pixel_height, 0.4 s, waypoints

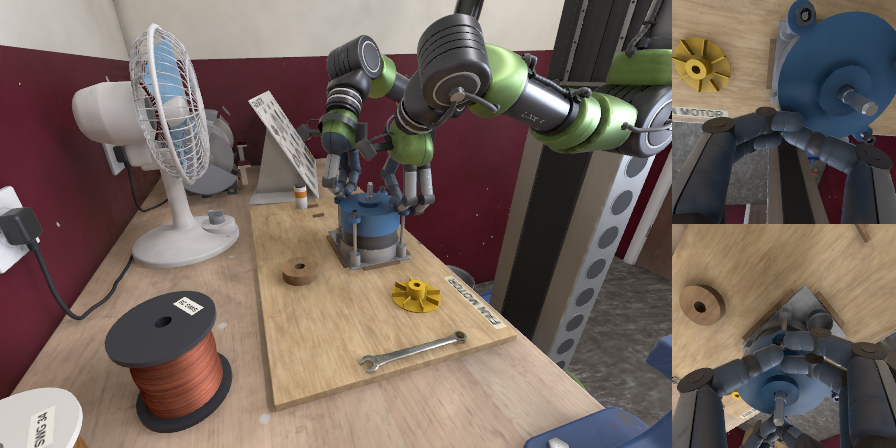R 3 212 548, -2 100 -4, 37 4 93, 0, tips 0 -9 129, 12 9 132, -12 3 129. L 101 215 488, -3 100 9, -33 -9 94, 0, tips 0 8 126, 12 7 125, -12 -9 131. Base. Camera 322, -2 44 90, 100 3 0

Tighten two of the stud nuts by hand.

R340195109500403500504t500498500i500502500m500504500 L402209107500403500501t500500499i500497500m500498500 B500500500
